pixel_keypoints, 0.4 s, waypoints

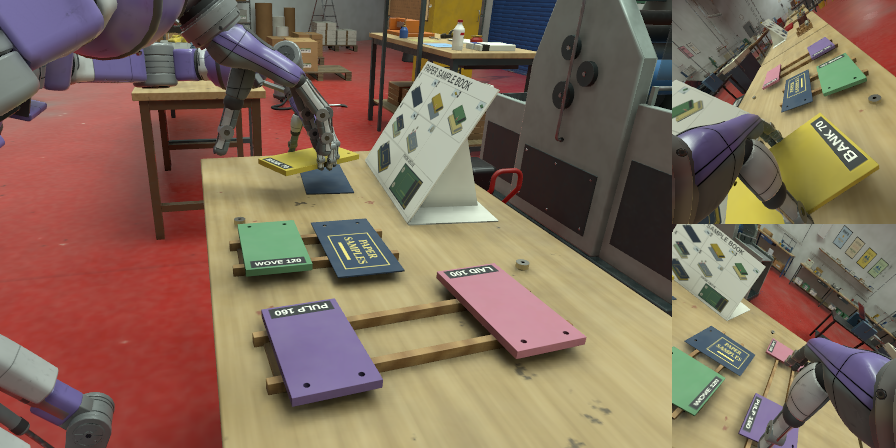R -78 -96 621, -3 91 41, 97 -7 22, 96, tips 15 -12 123, 21 106 124, 4 106 125, -13 107 122. L -59 -145 1144, -3 91 41, -63 -33 70, 96, tips 18 17 121, 22 -98 124, 4 -105 125, -14 -97 122. Base. Camera 419, 3 -91 -41

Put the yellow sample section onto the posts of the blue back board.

R432221500 L482314536460389516502398554t497489503i500511501m500500500r501510501
